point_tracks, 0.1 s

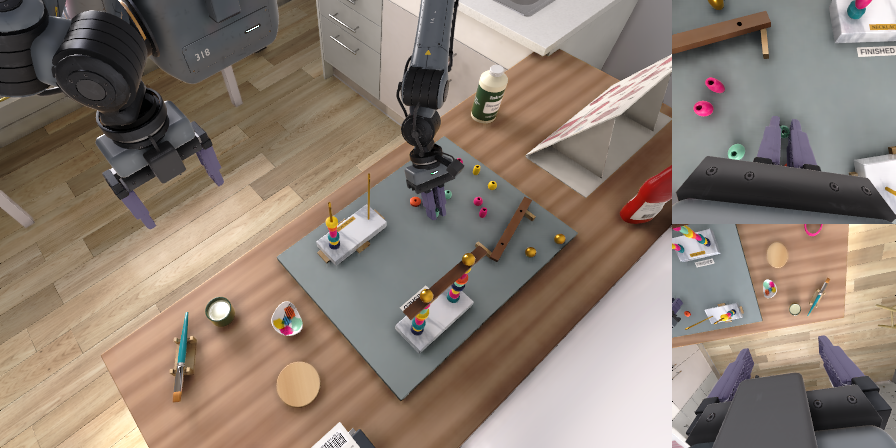R -207 -39 589, 6 54 84, -77 56 -31, 94. L 230 -29 1018, 26 84 48, -91 38 -18, 15. Base. Camera 894, -6 -54 -84
0: (141.0, 129.2, 0.488)
1: (215.8, 171.2, 0.606)
2: (140.8, 217.6, 0.571)
10: (426.8, 163.2, 0.961)
11: (428.4, 213.2, 1.015)
12: (441.6, 207.5, 1.021)
base: (0.000, 0.000, 0.000)

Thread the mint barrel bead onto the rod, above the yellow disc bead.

0: (141.0, 129.1, 0.488)
1: (215.8, 171.2, 0.606)
2: (140.8, 217.6, 0.571)
10: (427.1, 155.4, 0.938)
11: (429.1, 206.8, 0.992)
12: (441.8, 201.4, 0.998)
